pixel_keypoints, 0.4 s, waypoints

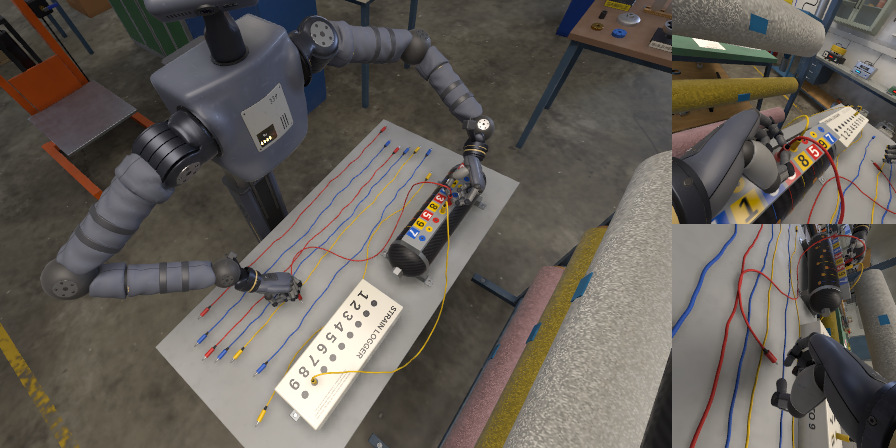R -137 223 982, 28 78 56, 88 -44 17, 11, tips 18 28 106, 18 65 107, 7 43 74, -10 40 66, -21 39 59. L 320 -68 950, -68 66 32, -48 -73 49, 1, tips 18 -35 107, 19 -57 108, 7 -45 62, -11 -43 56, -22 -42 51. Base. Camera 978, -8 -52 -85

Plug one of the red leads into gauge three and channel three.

R448566518459611518468603519t500500500i500499500m500500500r500500500l500500500 L645418503610460500612465505t502478485i504520485m500500500r500500500l500500500 B500500500
